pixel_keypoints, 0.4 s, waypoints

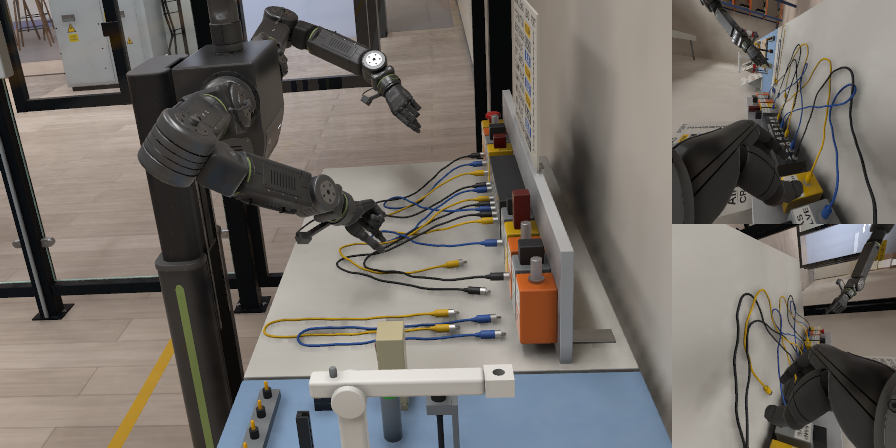R 86 36 1528, 71 67 22, 10 -41 91, 20, tips 13 17 105, 13 61 105, 5 37 62, -8 34 56, -18 33 50. L 206 -247 2011, 71 68 18, 12 -36 93, 19, tips 13 -18 105, 13 -61 105, 6 -37 62, -8 -33 55, -18 -33 50. Base. Camera 721, -10 -92 -38

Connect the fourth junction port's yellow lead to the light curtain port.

R524461510568525518566514514t500504500i500496500m500500500r500500500l501500499 L547304500579353498579356502t500500500i500500500m500500500l500500500 B500500500
